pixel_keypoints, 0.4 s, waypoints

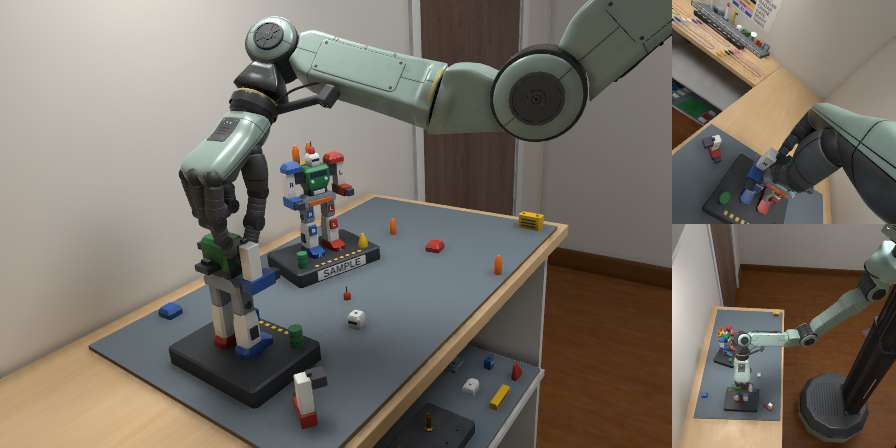R -128 22 706, 6 95 32, -63 28 -72, 7, tips 20 36 148, 21 71 150, 8 54 75, -13 52 68. Base. Camera 476, -8 -93 -36

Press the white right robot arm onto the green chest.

R392399505408530502396538509t504527491i504475490m500500500r500500500 B500500500
